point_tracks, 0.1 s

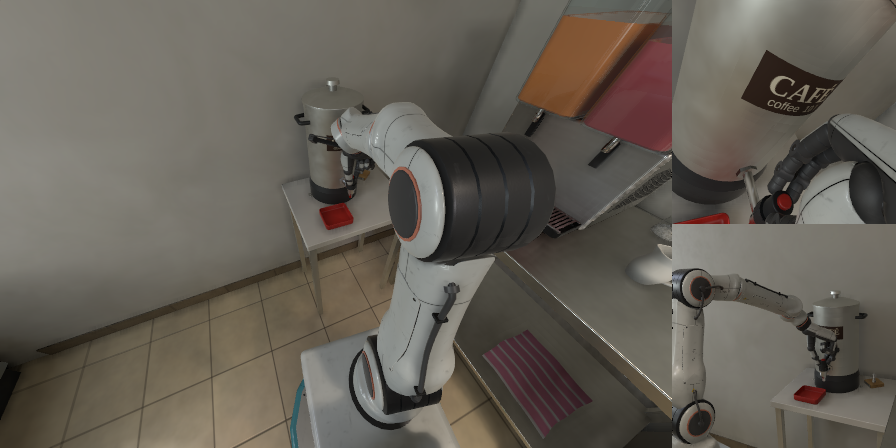R 56 -170 831, -3 63 78, 34 -73 60, 18, tips 20 51 176, 35 90 177, 9 92 177, -14 59 82, -31 58 74. Base. Camera 692, 0 -67 -74
0: (353.1, 148.7, 0.738)
1: (348.5, 180.5, 0.820)
2: (351.5, 174.2, 0.843)
3: (0.020, 0.051, 0.176)
4: (0.035, 0.090, 0.177)
5: (0.009, 0.092, 0.177)
6: (-0.014, 0.059, 0.082)
7: (-0.031, 0.058, 0.074)
base: (0.000, 0.000, 0.000)

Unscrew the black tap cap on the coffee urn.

0: (353.8, 148.9, 0.735)
1: (349.8, 178.9, 0.824)
2: (350.4, 174.7, 0.838)
3: (0.025, 0.087, 0.161)
4: (0.031, 0.072, 0.171)
5: (0.009, 0.075, 0.170)
6: (-0.015, 0.061, 0.080)
7: (-0.031, 0.059, 0.072)
